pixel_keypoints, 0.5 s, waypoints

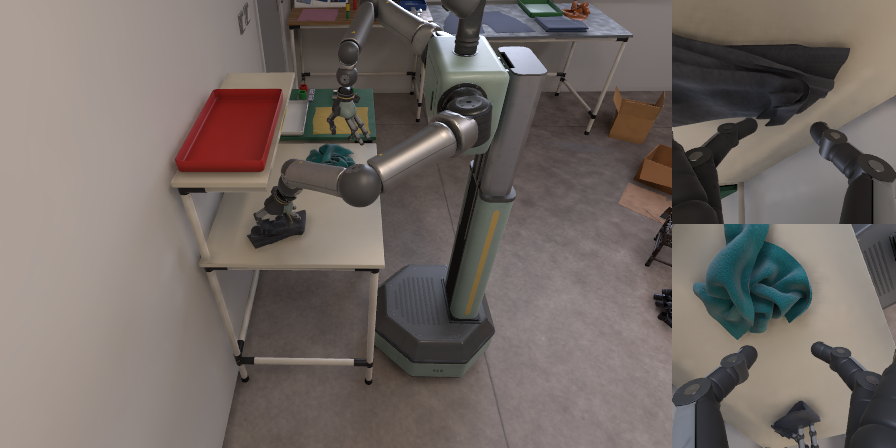R 23 -347 1673, -7 74 67, 85 40 -35, 52, tips 0 -36 145, 23 102 130, 0 34 147, -23 101 131. L -227 -16 1475, -40 45 80, -83 18 -52, 51, tips 0 35 145, 23 -103 129, 0 -34 146, -23 -101 130. Base. Camera 1039, -2 -74 -67

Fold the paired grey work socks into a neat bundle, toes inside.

R507322500496359502514370499t500500500i500500500m500501500r500503497 L457438515445476518462474504t500499500i500501501m500502500r500499499 B499499500
